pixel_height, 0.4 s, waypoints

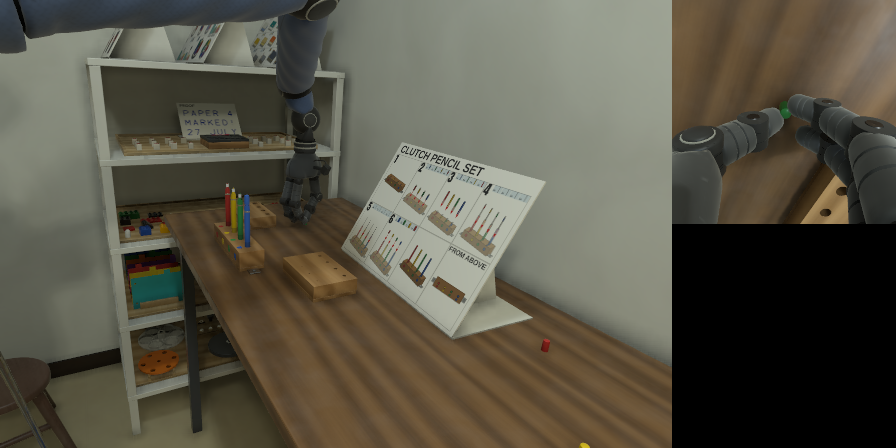R -71 376 1179, 1 100 1, -66 1 -75, 7, tips 0 -12 177, 15 12 178, -15 22 178. Base. Camera 412, 2 32 95, 100 -5 0

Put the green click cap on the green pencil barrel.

R277187137497500501493t500504499i500494498m500500499 B500500500
